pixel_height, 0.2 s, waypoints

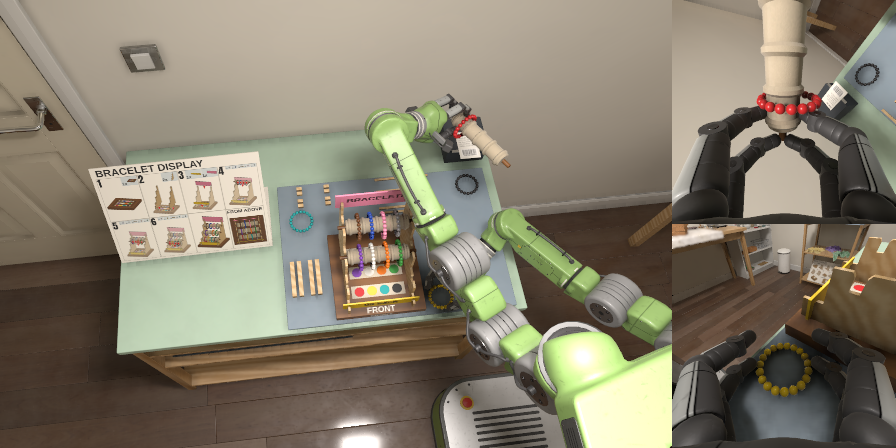R 291 1437 450, -65 45 -61, -69 0 73, 61, tips 19 -38 147, 18 39 146, -18 41 147, -18 -42 147. L 288 1097 781, 70 50 50, -39 86 -32, 29, tips 19 21 147, 18 -24 146, -18 -10 144, -18 8 144. Base. Camera 1474, 1 91 42, 100 -1 0

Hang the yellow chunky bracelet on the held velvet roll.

R440294036500500500456t500519496i500473494m500471493r500531494 L453116377500500500485t500476489i500534484m500516493r500487494
